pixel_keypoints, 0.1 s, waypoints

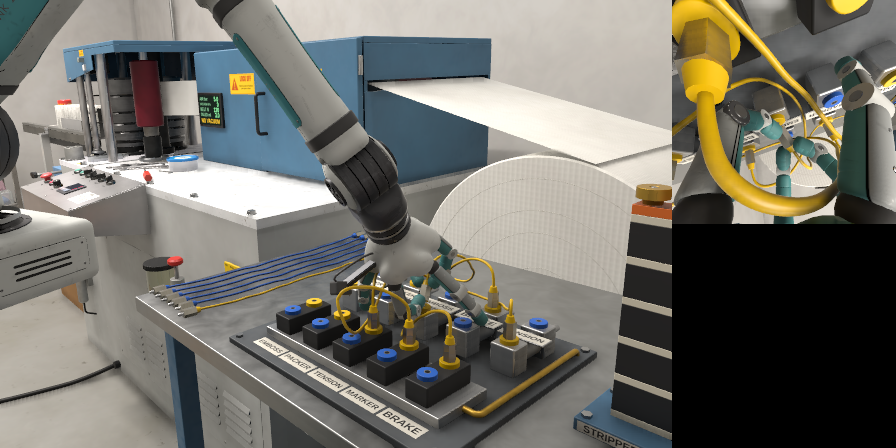R 130 102 835, 40 64 65, 37 -76 53, 20, tips 0 -17 132, 89 -29 145, 11 15 133, -12 15 133, -90 -29 145. Base. Camera 1189, -3 -97 -26

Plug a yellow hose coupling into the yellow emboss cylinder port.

R559529501583617504589595495t500503498i500500500m493497496r507497496l500500500 B500499500
